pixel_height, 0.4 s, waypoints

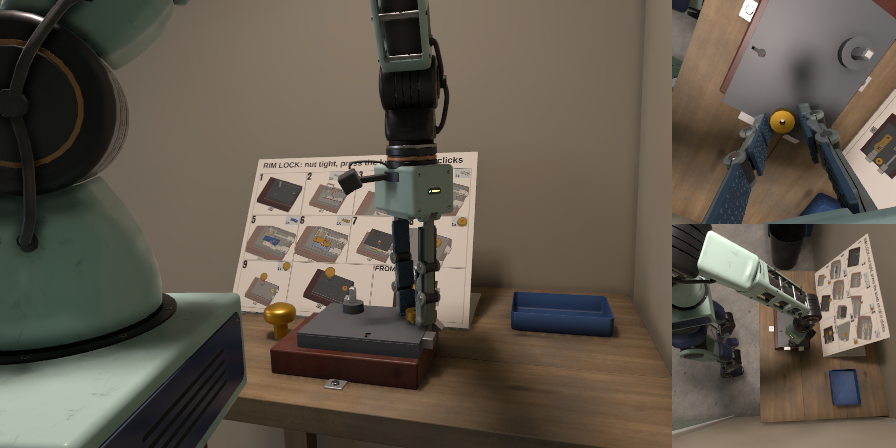R 93 222 681, 0 100 1, -42 -1 91, 35. Base. Camera 304, -1 16 99, 100 5 0

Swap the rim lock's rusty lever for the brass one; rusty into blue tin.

R414301084499535500501 B500500500
